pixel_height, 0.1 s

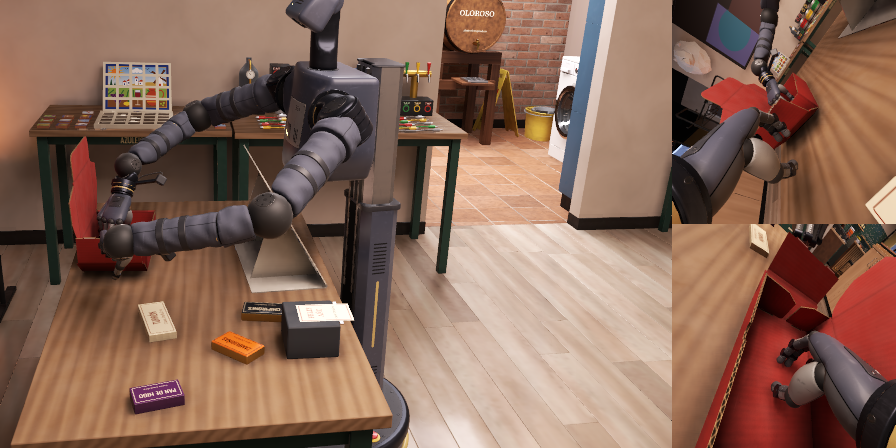R -546 773 1841, 0 100 -2, -13 -2 -99, 31, tips 15 25 124, 24 71 126, 7 73 126, -10 40 66, -21 39 60. L -475 711 1563, -34 87 35, 9 40 -91, 39, tips 15 -22 124, 24 -76 125, 6 -76 125, -10 -40 67, -21 -39 59. Base. Camera 790, 2 35 94, 100 -5 0

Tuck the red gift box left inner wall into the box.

R121249000502500499518t503486502i500505500m500503501r500500500l500500500 L116272059505501501497t500500500i500503500m501502500r500500500l500500500 B500500500
